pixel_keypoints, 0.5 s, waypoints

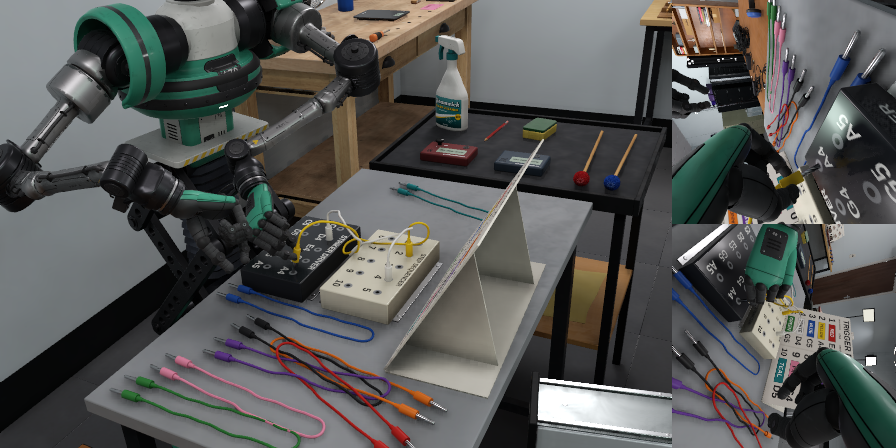R -161 58 1138, 47 88 2, 69 -38 62, 8, tips 15 30 124, 16 63 125, 6 44 74, -10 40 66, -21 39 60. L -81 51 1346, 78 62 8, 32 -51 80, 2, tips 16 -35 124, 16 -59 125, 7 -45 63, -10 -43 56, -22 -42 51. Base. Camera 1550, -7 -89 -46

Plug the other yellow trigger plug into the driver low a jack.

R364453500393556501405548499t500501500i500500500m499500500r500500499l500500500 L403486503454540501451547505t501486495i502513496m500501500r500501500l500500500 B500500500
